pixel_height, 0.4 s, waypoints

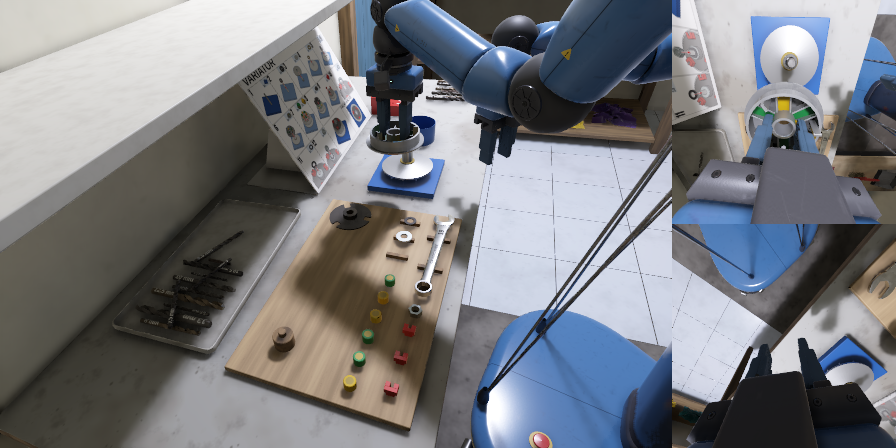R 289 453 761, 0 100 0, -89 0 -47, 39. L 83 383 765, 0 100 0, 86 0 -51, 32. Base. Camera 544, -6 62 78, 100 9 0

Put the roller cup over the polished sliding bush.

R494152091500500500500 L407111166500499500487 B500500500
